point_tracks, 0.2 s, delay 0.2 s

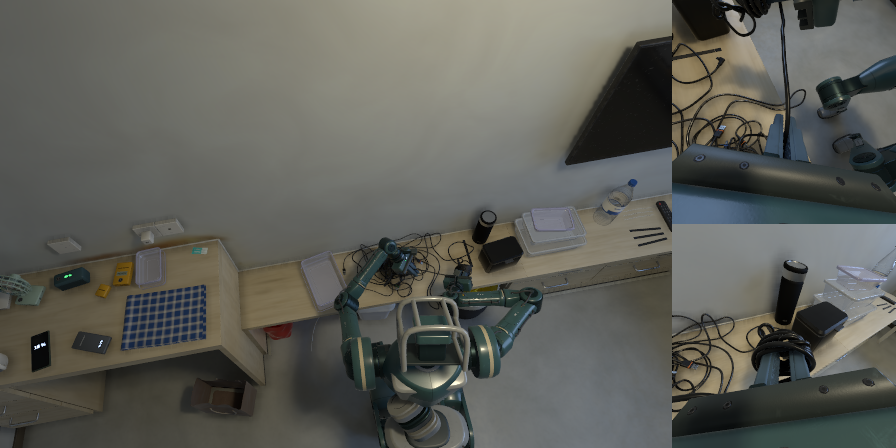R 556 198 1941, 47 -52 72, 85 2 -53, 14. L 354 218 1983, 65 61 46, -44 79 -43, 5. Base. Camera 1998, -7 -50 -86
0: (455.3, 285.6, 1.855)
1: (458.9, 268.2, 1.950)
2: (466.7, 268.8, 1.932)
10: (398.7, 256.6, 1.928)
11: (413.6, 274.3, 1.978)
12: (415.6, 269.7, 1.988)
base: (0.000, 0.000, 0.000)

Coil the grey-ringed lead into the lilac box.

0: (454.4, 285.3, 1.854)
1: (458.7, 270.8, 1.954)
2: (462.8, 269.5, 1.942)
10: (398.9, 257.1, 1.930)
11: (414.3, 274.7, 1.977)
12: (416.1, 271.0, 1.985)
